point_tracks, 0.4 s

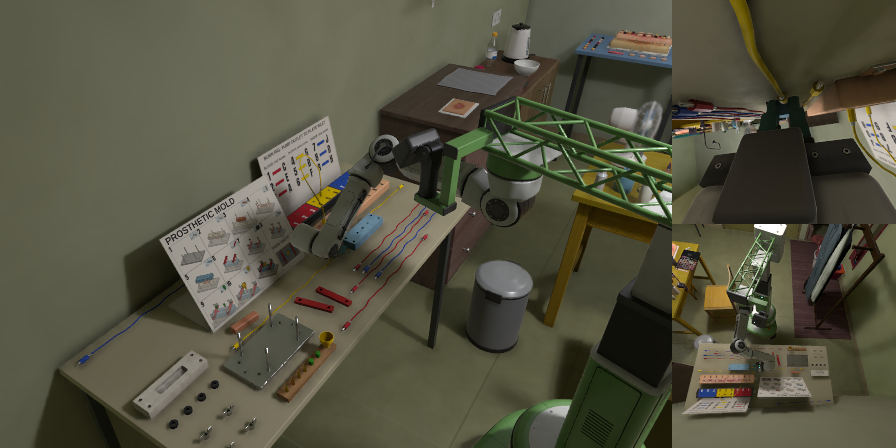R 11 80 1747, 44 17 88, -82 -33 47, 18. Base. Camera 1086, -1 -82 -57
0: (321.7, 242.2, 1.641)
1: (343.0, 249.1, 1.738)
2: (333.6, 245.1, 1.756)
base: (0.000, 0.000, 0.000)

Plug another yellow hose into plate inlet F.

0: (318.9, 242.4, 1.650)
1: (340.3, 249.2, 1.747)
2: (330.9, 245.2, 1.765)
